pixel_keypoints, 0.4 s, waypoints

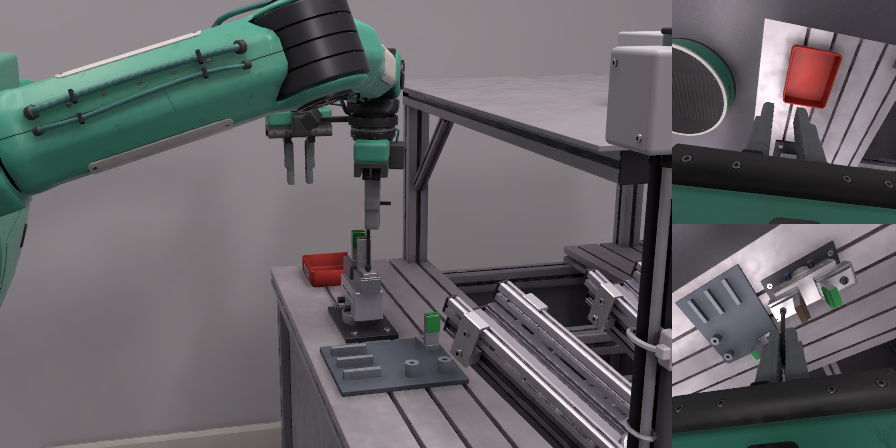R 53 -6 1209, 0 97 25, 10 -25 96, 5. L -64 -83 1475, 2 97 24, 98 -7 19, 22. Base. Camera 473, -1 -97 -25

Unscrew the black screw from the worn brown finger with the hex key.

R533371496528495502538492491 L461327500475427500452429500 B500500500
